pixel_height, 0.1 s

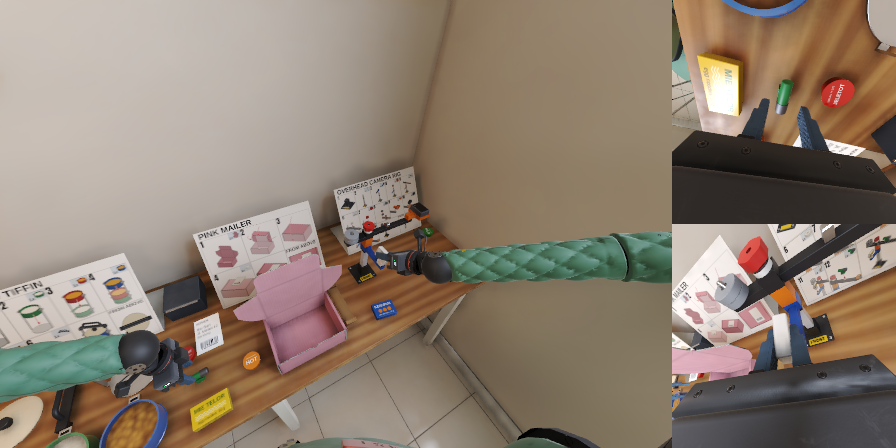R 157 649 529, -58 52 63, 82 36 45, 17. L -421 789 214, 12 99 7, -52 0 85, 40. Base. Camera 864, 0 69 72, 100 0 0

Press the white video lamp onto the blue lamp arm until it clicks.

R381255210502500501483 L187371075 B500500500
